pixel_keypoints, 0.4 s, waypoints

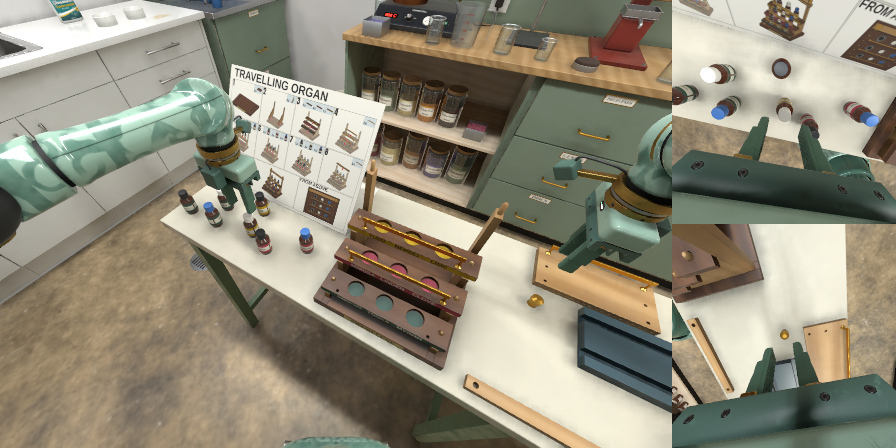R 382 54 436, -1 65 76, 50 -66 56, 26. L -204 -45 573, 0 64 76, 88 37 -31, 42. Base. Head 0 50. Camera 519, 0 -64 -77

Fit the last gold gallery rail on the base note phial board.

R849478629785559608783532601 L387397500 B500500500
